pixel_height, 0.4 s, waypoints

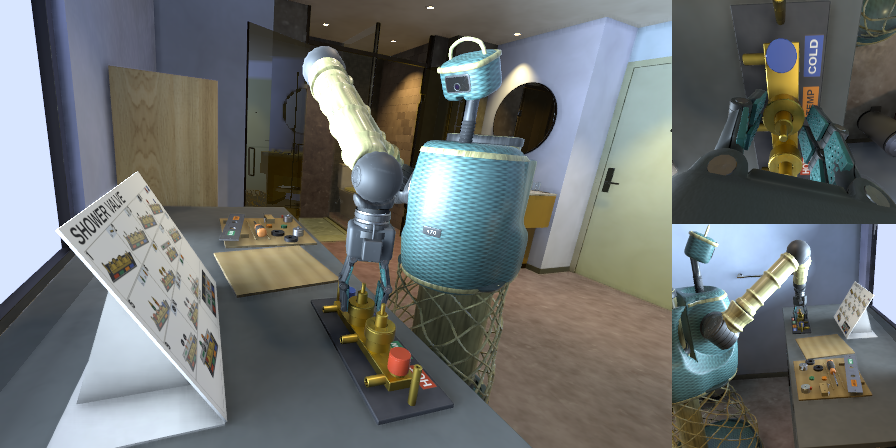R 77 292 576, 0 100 0, 100 0 1, 55. Base. Camera 364, 2 25 97, 100 -9 0

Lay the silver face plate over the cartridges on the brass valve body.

R357263136500499500500 B500500500
